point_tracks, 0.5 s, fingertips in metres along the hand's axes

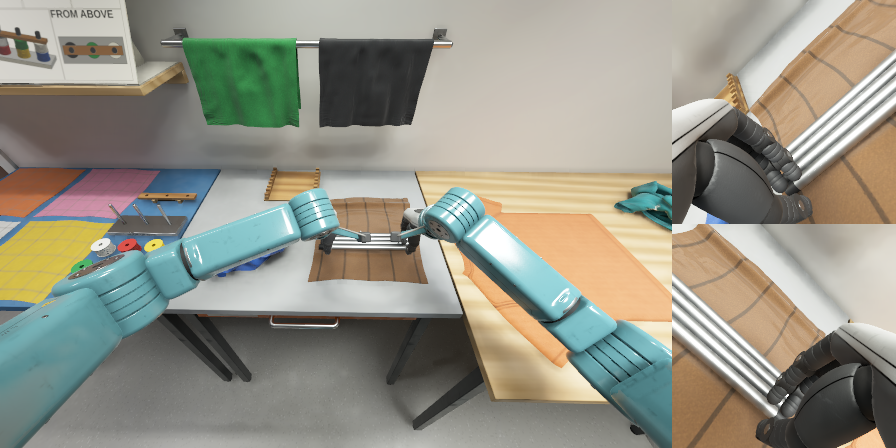R 173 50 625, 0 71 71, 1 -71 71, 14, tips 15 32 125, 21 62 125, 4 61 125. L -20 50 625, 0 71 71, -1 71 -71, 14, tips 15 -32 125, 21 -61 126, 4 -61 125. Base. Head 0 45. Camera 1289, 0 -71 -71
0: (418.1, 206.2, 0.540)
1: (408.4, 249.4, 0.613)
2: (405.7, 238.6, 0.637)
3 thumb: (0.015, 0.032, 0.125)
4 index: (0.021, 0.062, 0.125)
5 middle: (0.004, 0.061, 0.125)
10: (325.6, 206.3, 0.540)
11: (326.7, 249.3, 0.613)
12: (327.1, 238.4, 0.637)
13 thumb: (0.015, -0.032, 0.125)
14 index: (0.021, -0.061, 0.126)
15 middle: (0.004, -0.061, 0.125)
base: (0.000, 0.000, 0.000)
head: (0.001, 0.785)

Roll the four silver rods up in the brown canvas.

0: (418.6, 210.4, 0.537)
1: (408.7, 252.9, 0.611)
2: (406.0, 241.9, 0.634)
5 middle: (0.004, 0.062, 0.125)
10: (325.7, 210.1, 0.538)
11: (326.7, 252.6, 0.611)
12: (327.1, 241.5, 0.635)
head: (0.003, 0.784)
